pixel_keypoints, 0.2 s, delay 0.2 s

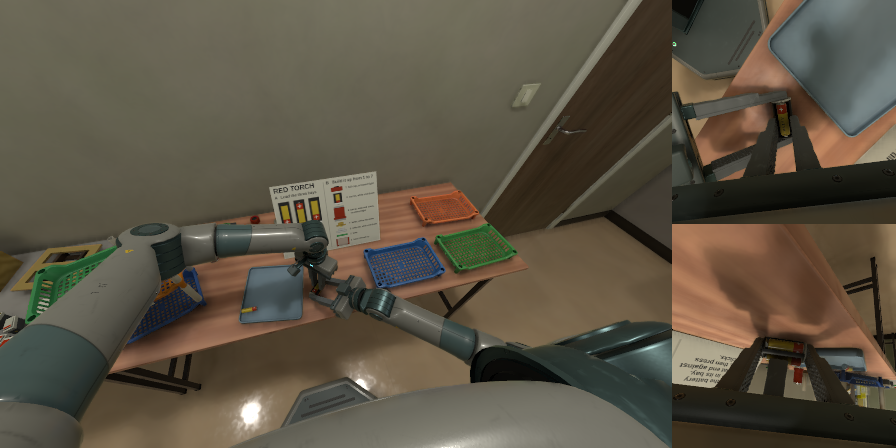R -61 232 800, -72 4 70, -52 64 -57, 62. L -62 210 787, -1 68 73, -86 -38 34, 20. Base. Camera 775, 0 -66 -75

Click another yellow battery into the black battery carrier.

R507604500487584496477607504 L478558486476582489485590489 B500500500
